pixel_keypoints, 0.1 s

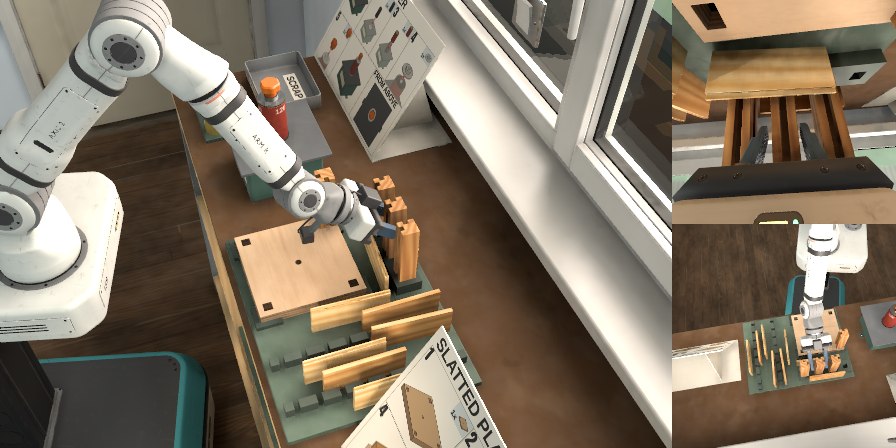R 109 -1 1391, 76 23 61, -31 -70 65, 44. Camera 1138, -2 -68 -73

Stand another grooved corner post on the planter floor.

R509474500563509506554487495
